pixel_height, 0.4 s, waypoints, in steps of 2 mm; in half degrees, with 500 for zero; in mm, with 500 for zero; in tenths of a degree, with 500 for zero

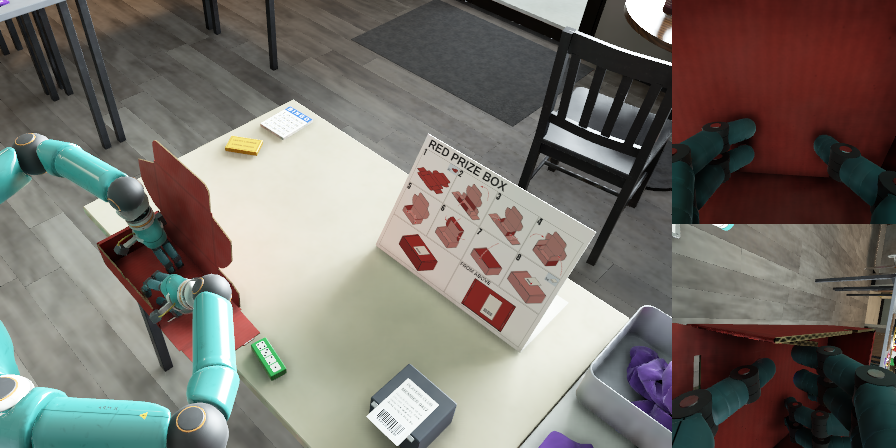R -371 1065 815, -65 62 45, -51 -79 35, 12, tips 0 -15 145, 12 14 146, -12 15 147. L -381 1092 941, 15 98 10, -67 3 74, 45, tips 0 32 146, 12 -30 146, -12 -31 147. Base. Camera 1913, 1 72 70, 100 -2 0

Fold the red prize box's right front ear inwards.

R174298424500513500501t500500500i500501501m500500500 L166262404501500501505t500500500i500490503m500500500 B500500500
